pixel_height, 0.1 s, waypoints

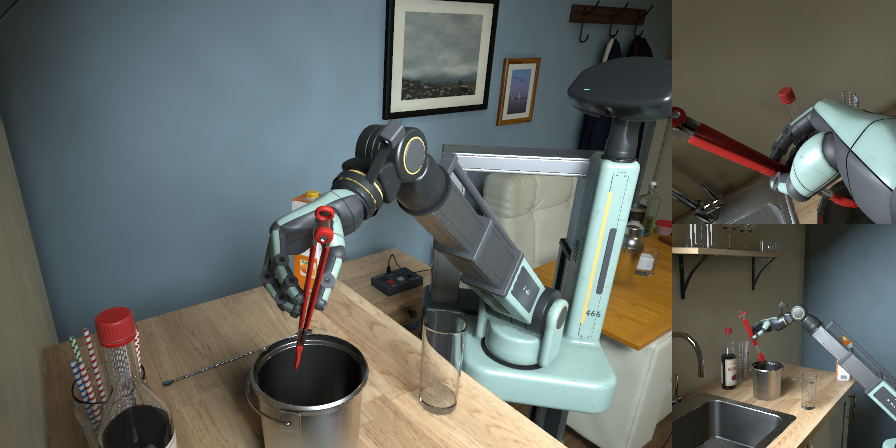R -32 241 416, 4 58 -81, -100 5 -1, 6, tips 14 32 124, 28 51 123, 4 56 124, -12 59 121. Camera 534, 0 36 93, 100 0 0

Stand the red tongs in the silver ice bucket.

R304321257501500500494t505530487i492486493m500491496r500498499
